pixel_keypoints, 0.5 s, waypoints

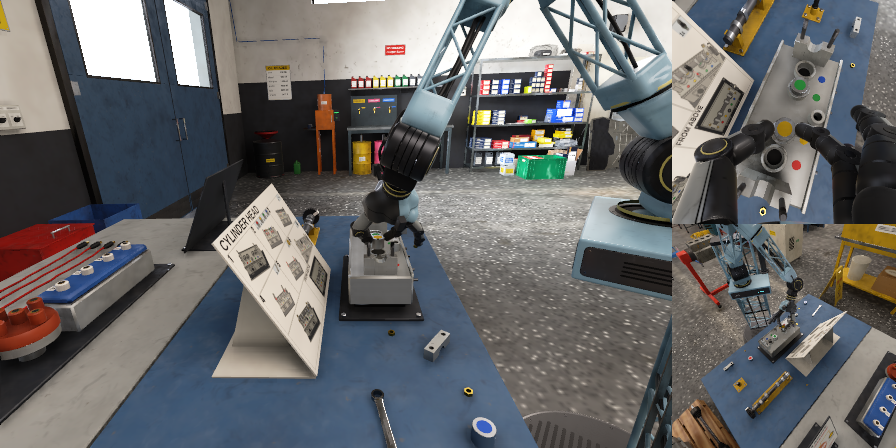R 102 29 832, -10 56 82, 97 -14 21, 27, tips 0 -25 175, 30 95 175, 0 25 177, -30 95 175. Base. Camera 465, -3 -94 -33

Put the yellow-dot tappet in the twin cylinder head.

R552483506535527507547524504t500508497i500500500m500486496r500500500 B500500500
